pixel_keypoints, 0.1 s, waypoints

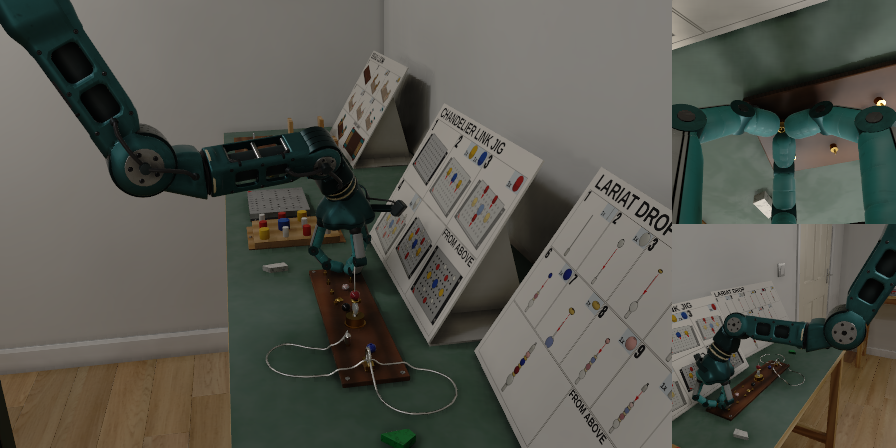R 19 84 1172, 3 93 36, -59 30 -75, 6, tips 0 -13 136, 9 5 136, -10 6 137. Camera 505, -2 -93 -35

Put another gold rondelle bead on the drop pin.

R508465497513559495506565499t500503499i498499499m504498498
